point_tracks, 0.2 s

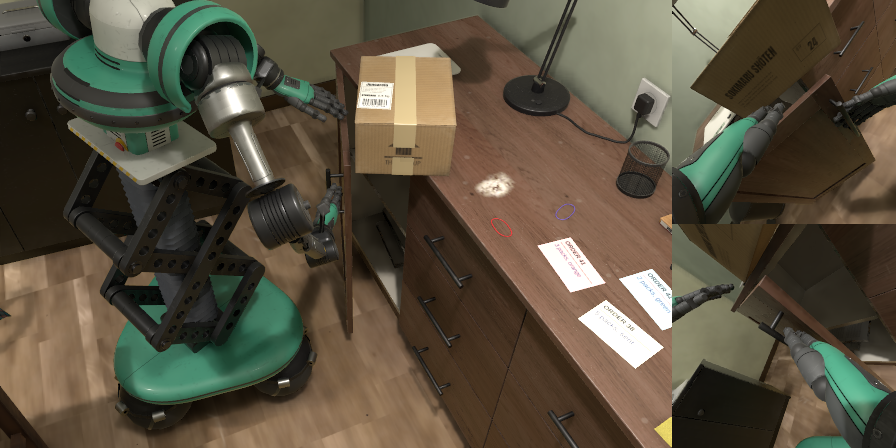R -79 -62 1596, -65 -44 62, 76 -30 58, 29, tips 55 104 74, 27 143 98, 4 153 103, -18 143 100, -40 123 85. L -81 -258 1619, 11 65 75, -99 5 10, 29, tips 55 -104 74, 27 -143 97, 4 -153 102, -17 -144 98, -40 -123 85. Camera 1764, -3 -70 -71
0: (334.7, 219.1, 1.522)
1: (296.1, 201.4, 1.582)
2: (311.4, 195.9, 1.611)
3: (0.055, 0.104, 0.074)
4: (0.027, 0.143, 0.098)
5: (0.004, 0.153, 0.103)
6: (-0.018, 0.143, 0.100)
7: (-0.040, 0.123, 0.085)
10: (296.4, 84.1, 1.529)
11: (294.0, 123.1, 1.621)
12: (313.1, 121.9, 1.616)
13: (0.055, -0.104, 0.074)
14: (0.027, -0.143, 0.097)
15: (0.004, -0.153, 0.102)
16: (-0.017, -0.144, 0.098)
17: (-0.040, -0.123, 0.085)

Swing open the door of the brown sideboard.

0: (317.9, 218.2, 1.525)
1: (281.2, 199.3, 1.587)
2: (297.2, 194.4, 1.615)
3: (0.056, 0.103, 0.075)
4: (0.026, 0.143, 0.097)
5: (0.004, 0.154, 0.101)
6: (-0.018, 0.144, 0.098)
7: (-0.040, 0.123, 0.084)
10: (296.4, 84.1, 1.529)
11: (294.0, 123.0, 1.621)
12: (313.1, 121.8, 1.616)
